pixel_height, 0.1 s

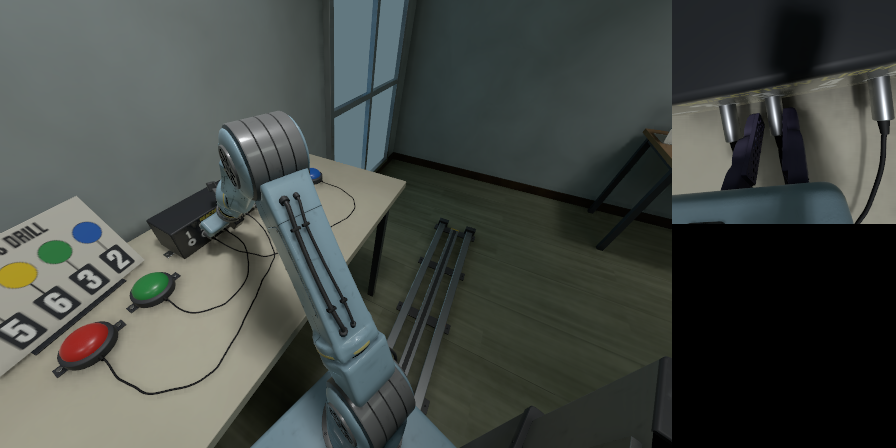R -344 508 585, -52 80 32, 51 -1 86, 20. Base. Camera 557, 0 65 76, 100 0 0

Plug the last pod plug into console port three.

R223223049500499500506 B500500500
